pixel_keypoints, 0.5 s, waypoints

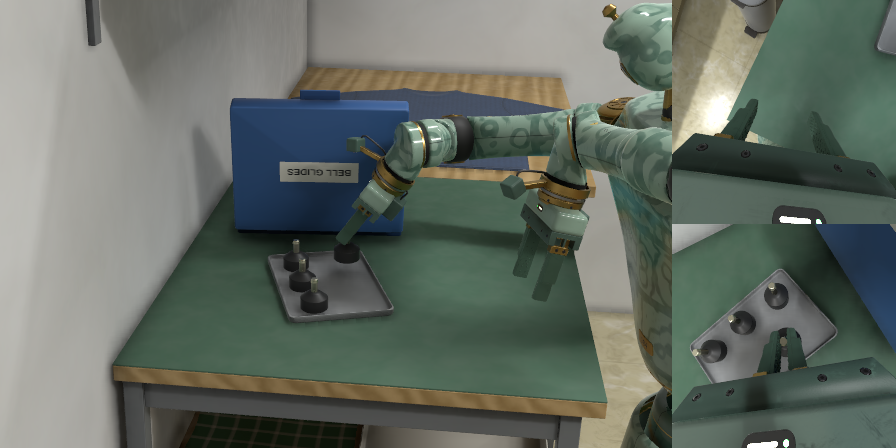R 17 17 1775, -56 70 45, 28 -35 89, 10. L 276 79 1475, -26 91 31, -17 -36 92, 70. Base. Camera 747, 2 -93 -37

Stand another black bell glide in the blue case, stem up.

R597399507554476513557470507 B500500500
